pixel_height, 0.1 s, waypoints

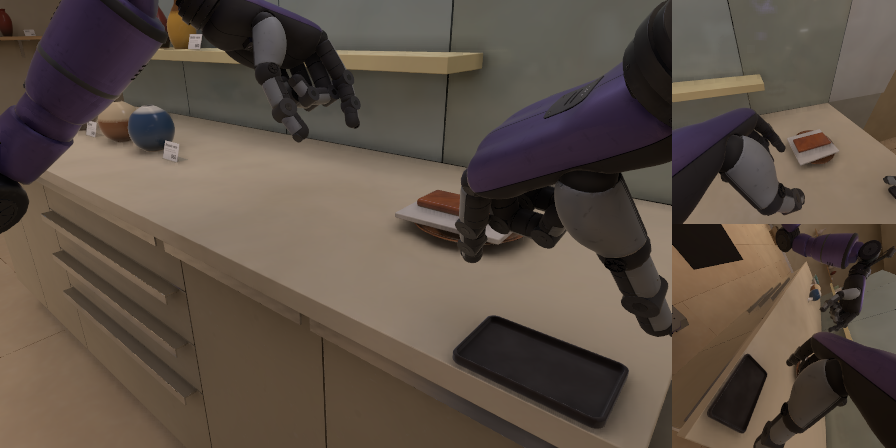R 220 245 432, 34 89 30, -66 0 75, 118, tips 26 -16 217, 27 179 218, 11 76 130, -17 70 116, -37 68 104. L -20 137 767, 40 84 -37, -67 0 -74, 62, tips 26 -21 217, 26 -143 219, 11 -76 130, -17 -71 115, -37 -68 104. Camera 334, -1 39 92, 100 2 0

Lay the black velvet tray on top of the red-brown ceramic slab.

R548295078507489492499i500500501m500500500r500500499l501500500 L325119197500499499499t501501500i500500500m500500500r500500500l500500500
